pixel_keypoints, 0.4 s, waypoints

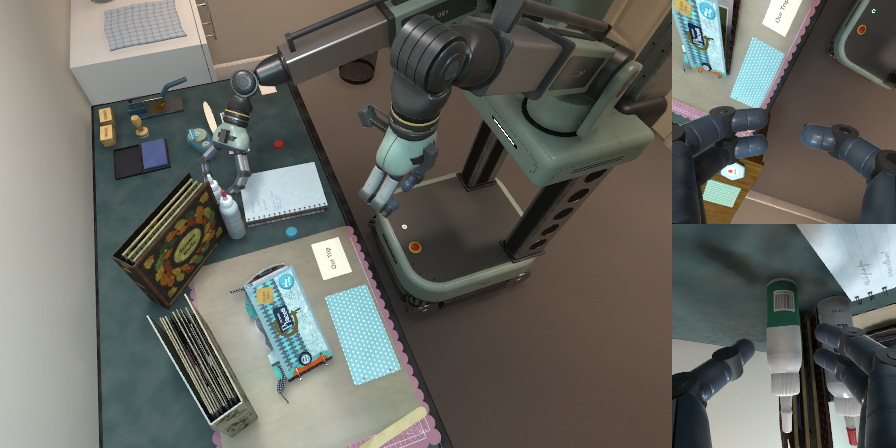R -280 -95 1008, -28 94 18, 93 31 -19, 50, tips 0 -33 145, 12 33 146, -12 33 146. L 92 -41 633, -1 55 84, 73 -57 38, 24, tips 0 21 129, 12 -20 131, -12 -20 131. Camera 875, 1 -55 -84

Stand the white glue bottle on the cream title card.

R393385506371451505393462506t500500500i500498501m500498501 L571373499570445501548470498t500500500i500500500m500500500
